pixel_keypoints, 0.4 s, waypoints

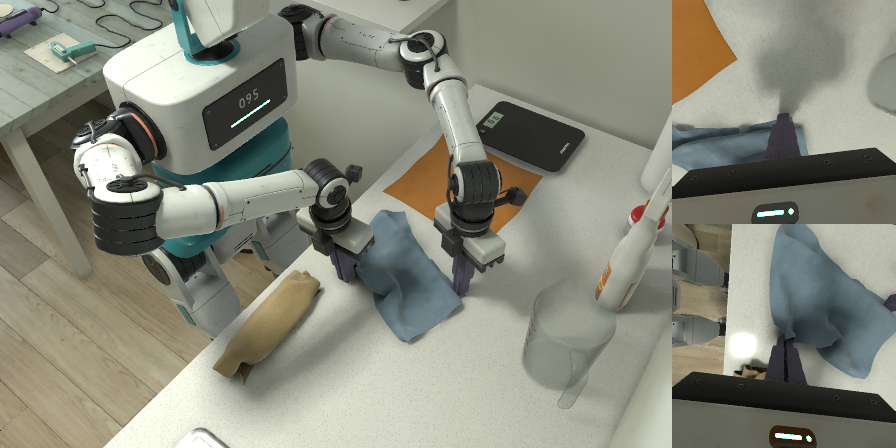R 19 92 1150, 14 60 79, 79 41 -46, 3. L 229 114 1126, 5 69 72, 51 60 -61, 0. Base. Camera 1837, -3 -68 -74

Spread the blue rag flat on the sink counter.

R500518501505570500513576502 L633523505630594505623583505 B500500500
